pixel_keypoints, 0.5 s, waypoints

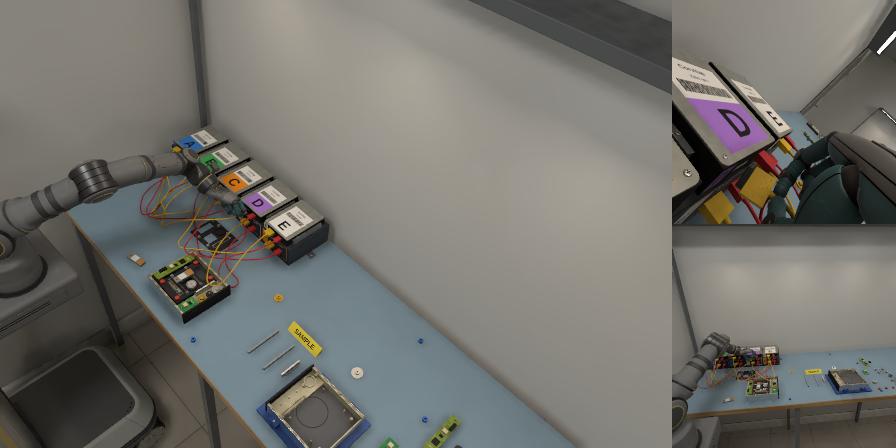R -286 -19 1546, 25 78 57, 80 17 -57, 0, tips 15 30 91, 17 42 92, 5 37 55. Base. Camera 1203, 10 -69 -72

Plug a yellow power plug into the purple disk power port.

R389437503t500504498i500497498m500500502 B500500500
